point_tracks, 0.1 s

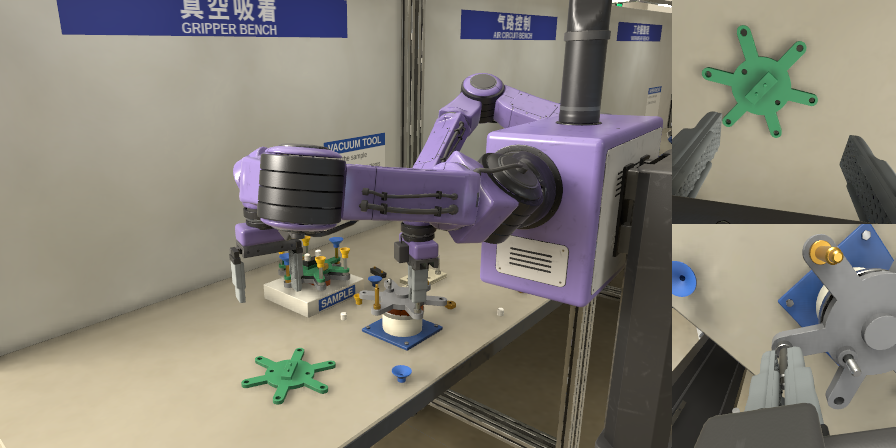R 166 144 1112, 3 96 28, -23 -27 94, 8. L -121 116 982, 3 96 29, -91 14 -39, 94. Base. Camera 585, -3 -96 -29
0: (417.3, 237.7, 1.078)
1: (419.0, 296.3, 1.099)
2: (414.0, 291.0, 1.125)
10: (263.6, 223.6, 0.948)
11: (237.0, 293.5, 0.960)
12: (297.6, 281.5, 1.004)
base: (0.000, 0.000, 0.000)

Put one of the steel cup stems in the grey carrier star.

0: (417.4, 237.7, 1.078)
1: (418.4, 295.6, 1.103)
2: (414.8, 291.7, 1.122)
10: (263.8, 223.5, 0.947)
11: (237.2, 293.5, 0.959)
12: (297.8, 281.5, 1.004)
